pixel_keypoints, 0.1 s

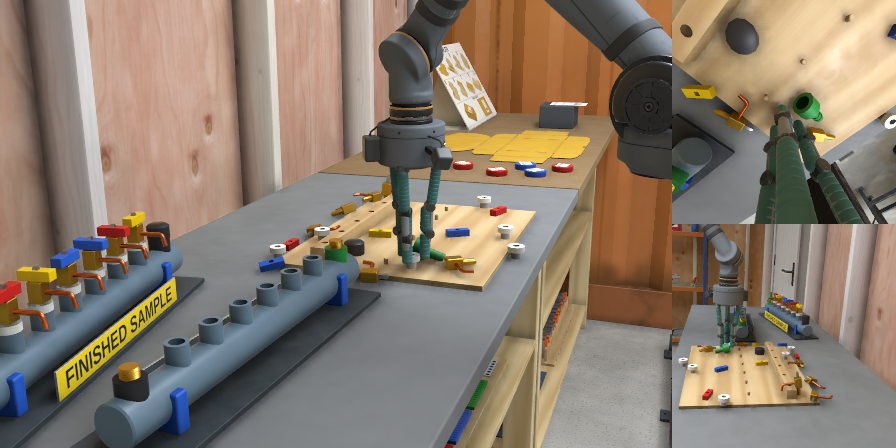R 116 41 1197, 3 96 27, 40 -26 88, 24. Base. Camera 397, -2 -96 -27

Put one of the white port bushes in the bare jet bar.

R573408494570526503575521486 B500500500
